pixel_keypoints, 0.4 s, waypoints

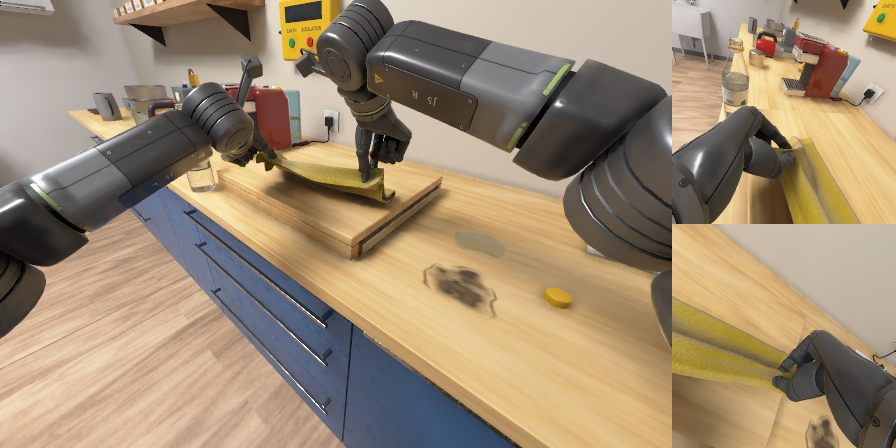R 64 -95 479, -8 81 58, 65 -40 65, 0, tips 16 36 124, 16 54 126, 6 45 63, -10 43 56, -22 42 51. L -157 -160 577, 44 19 88, 81 34 -48, 0, tips 17 -34 124, 17 -51 125, 6 -45 63, -10 -43 56, -22 -42 51. Head -4 16. Camera 294, 2 -85 -53

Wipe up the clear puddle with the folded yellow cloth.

R582268480563381483567378484t506544474i511455468m500500500r500500500l500500500 L408317477456360470448356478t505456475i510542470m500500500r499500499l500500500
